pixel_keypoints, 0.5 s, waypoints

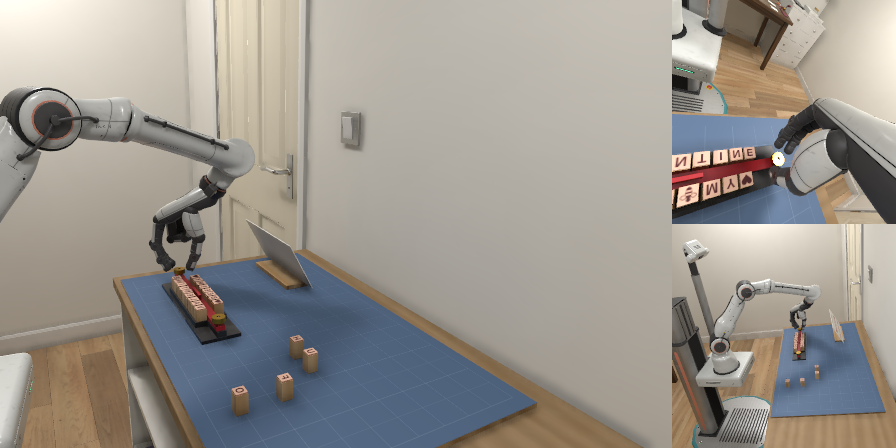R -380 93 1221, -4 97 26, -99 -7 11, 32, tips 21 40 177, 34 92 178, 9 93 178, -14 57 94, -31 55 84. Base. Camera 489, 3 -97 -26

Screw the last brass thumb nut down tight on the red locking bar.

R342489502348562502339560501t500513498i499489499m500491499r500500497l501501497 B500500500
